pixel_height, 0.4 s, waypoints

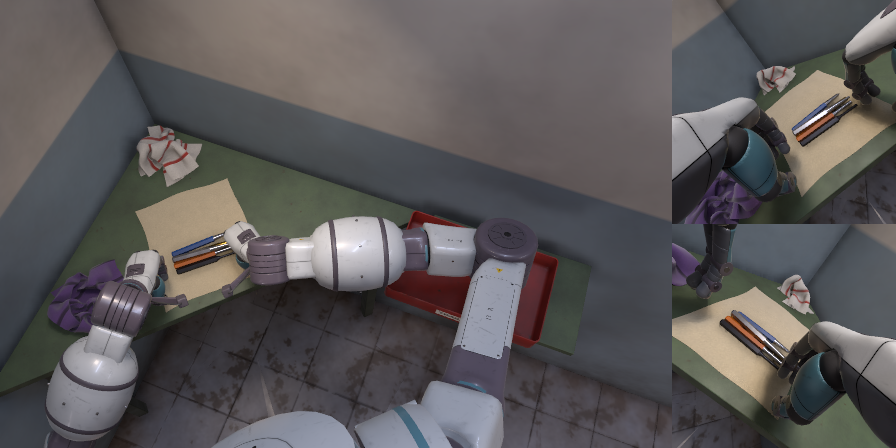R -209 1244 499, 0 100 1, -52 -1 85, 30, tips 21 33 153, 30 83 155, 5 83 154. L -390 1205 419, 0 100 0, 26 0 -97, 31, tips 22 -33 153, 29 -84 154, 6 -85 154. Base. Camera 1286, 0 90 43, 100 0 0

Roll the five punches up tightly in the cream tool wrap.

R247259036500501500501t500500500i500500500m501500500 L168291041500500500498t500500501i500501501m500502500 B500500500
